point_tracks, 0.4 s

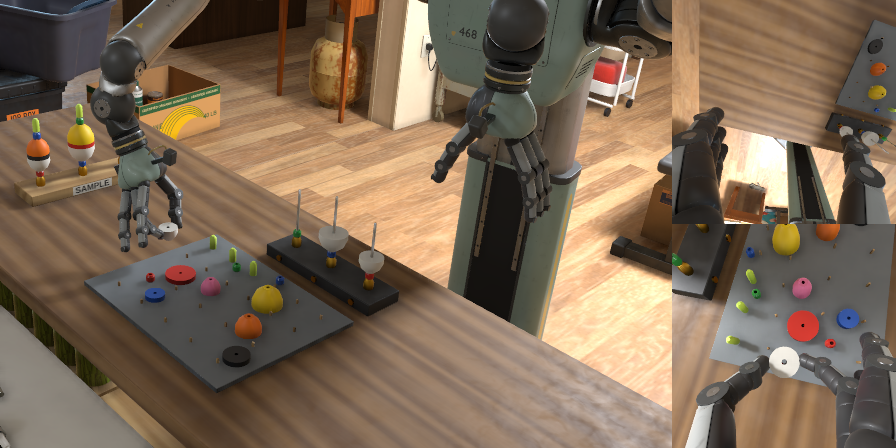R -306 2 1586, 36 91 21, -49 37 -79, 30, tips 0 -24 145, 23 87 141, 0 23 146, -23 88 140. L 208 -49 1200, -8 88 47, -82 -32 47, 126, tips 0 76 145, 23 -74 147, 0 -74 147, -23 -74 147. Base. Camera 844, 8 -88 -46
0: (138.4, 163.1, 1.561)
1: (174.3, 219.2, 1.606)
2: (156.5, 229.7, 1.566)
3: (0.000, -0.024, 0.145)
4: (0.023, 0.087, 0.141)
5: (0.000, 0.023, 0.146)
6: (-0.023, 0.088, 0.140)
10: (501.6, 104.5, 1.144)
11: (440.3, 171.6, 1.234)
12: (536.7, 204.1, 1.165)
13: (0.000, 0.076, 0.145)
14: (0.023, -0.074, 0.147)
15: (0.000, -0.074, 0.147)
16: (-0.023, -0.074, 0.147)
base: (0.000, 0.000, 0.000)

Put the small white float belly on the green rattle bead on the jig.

0: (167.4, 126.7, 1.539)
1: (201.6, 184.3, 1.585)
2: (191.6, 191.7, 1.556)
3: (0.000, -0.020, 0.144)
4: (0.023, 0.088, 0.140)
5: (0.000, 0.017, 0.145)
10: (501.9, 104.2, 1.144)
11: (440.5, 171.3, 1.235)
12: (536.9, 203.8, 1.165)
